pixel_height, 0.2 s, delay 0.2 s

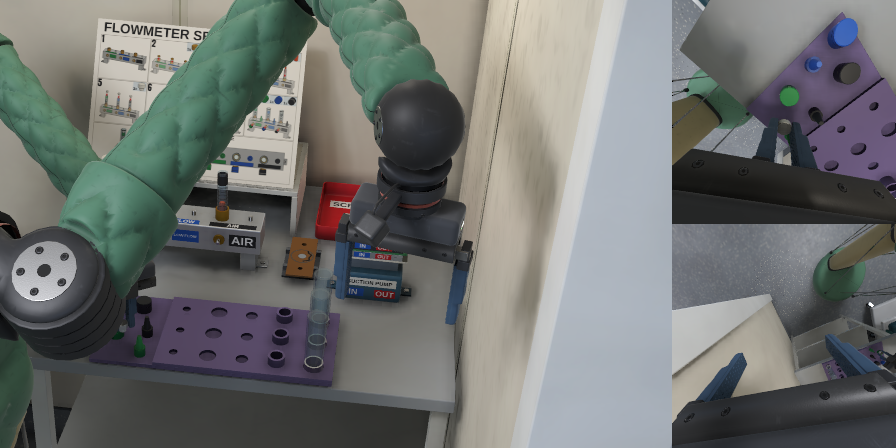R 114 707 959, 0 100 0, -96 0 28, 110. L -286 1208 1525, 1 100 0, 87 -1 48, 18. Base. Camera 1272, 4 54 84, 100 -7 0

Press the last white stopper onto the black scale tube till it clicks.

R396297565 L148268124500517500482 B500500500
